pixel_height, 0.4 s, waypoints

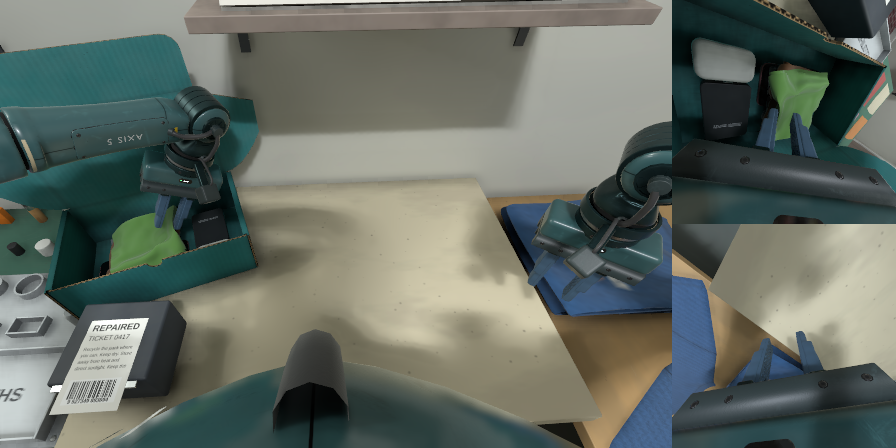R 304 395 244, 0 100 0, -84 0 55, 34. L -292 419 386, -49 85 -19, -79 -52 -33, 19. Base. Head -3 48. Camera 499, 0 74 67, 100 0 0

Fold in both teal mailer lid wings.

R552282104 L166208108504500490500
